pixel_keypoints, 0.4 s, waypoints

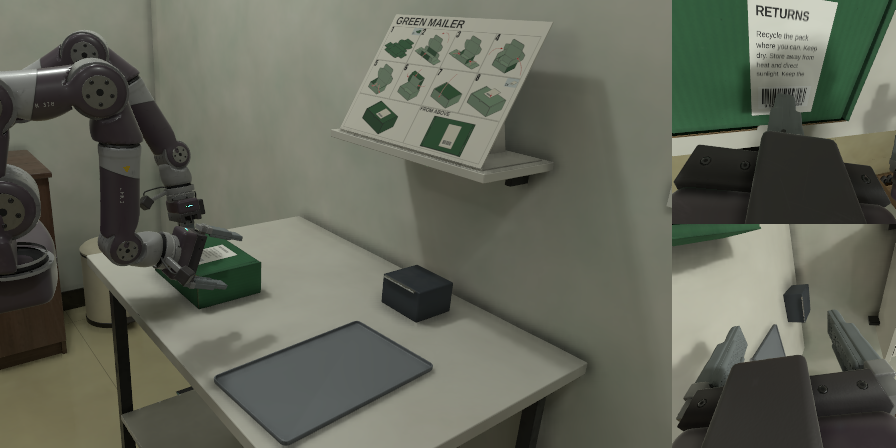R -223 74 1198, 72 17 67, 32 -94 -10, 94. L -338 61 1378, 15 97 17, 53 6 -84, 0. Base. Camera 632, 5 -94 -33

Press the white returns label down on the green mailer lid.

R337541499382592500399514499 L331426530343500523337498537 B500500500
